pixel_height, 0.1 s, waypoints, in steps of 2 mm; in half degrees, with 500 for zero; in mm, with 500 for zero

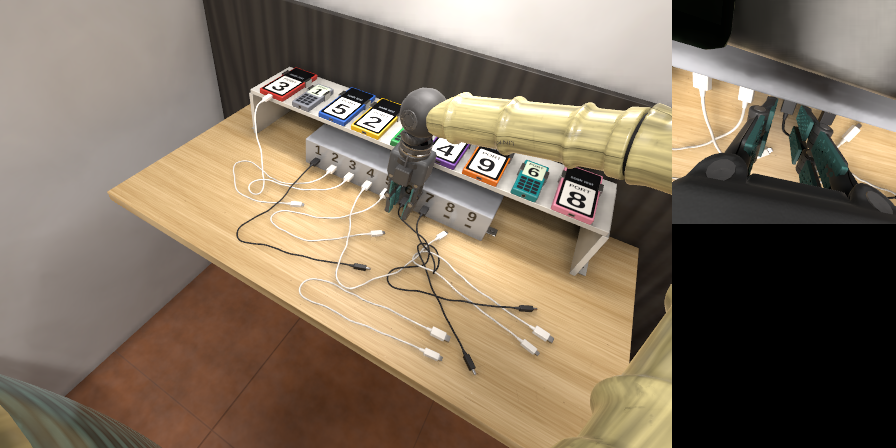R 180 584 611, 0 100 1, 85 0 -53, 28. Camera 1427, 4 73 68, 100 -6 0

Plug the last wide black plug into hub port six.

R400202423500501501500
